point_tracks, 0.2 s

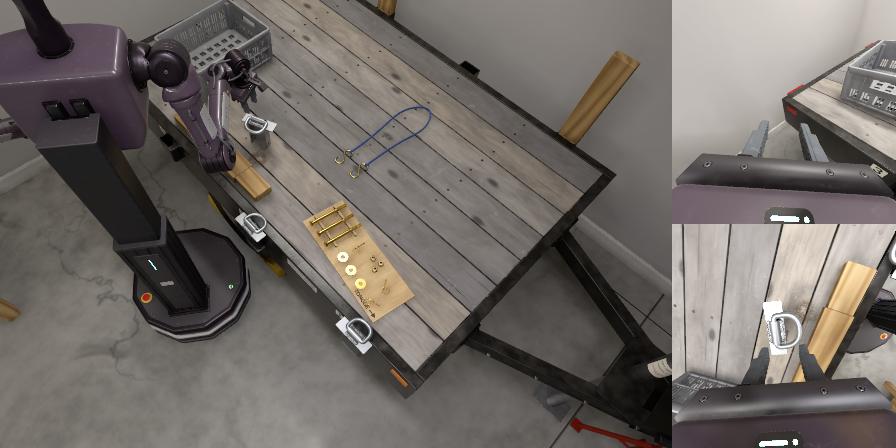R -310 -431 1651, 3 40 91, -43 83 -35, 42. L -992 -500 1649, -13 -60 79, 97 9 23, 44. Base. Camera 2246, 4 -48 -88
0: (242.3, 81.1, 1.542)
1: (253.6, 97.6, 1.662)
2: (245.2, 110.3, 1.640)
10: (48.5, 97.4, 1.555)
11: (70.4, 86.2, 1.657)
12: (50.9, 83.3, 1.642)
base: (0.000, 0.000, 0.000)

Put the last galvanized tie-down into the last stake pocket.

0: (248.6, 80.5, 1.578)
1: (258.6, 97.5, 1.701)
2: (248.5, 111.7, 1.669)
10: (48.7, 97.2, 1.555)
11: (70.5, 86.0, 1.657)
12: (51.0, 83.1, 1.642)
